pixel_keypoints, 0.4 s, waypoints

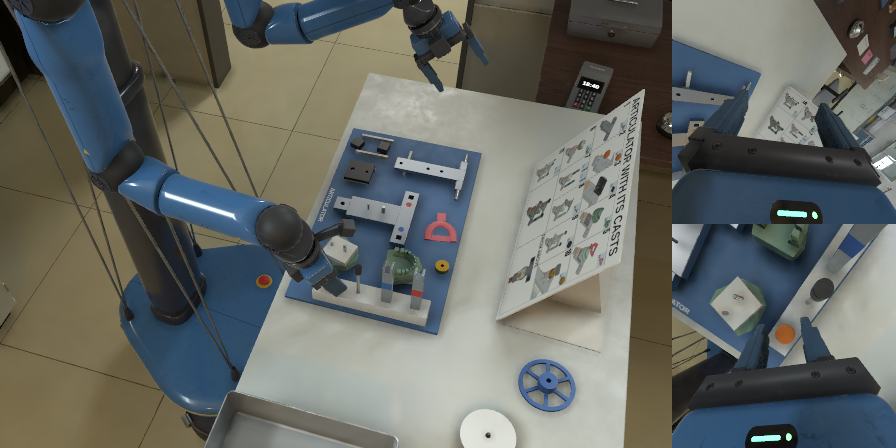R -9 101 1317, 37 42 83, 46 69 -55, 46. L 257 -316 1458, 58 57 57, 81 -44 -38, 94. Base. Camera 1157, -2 -62 -78

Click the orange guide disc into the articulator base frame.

R469544504490570497499591510 L593208500 B500500500
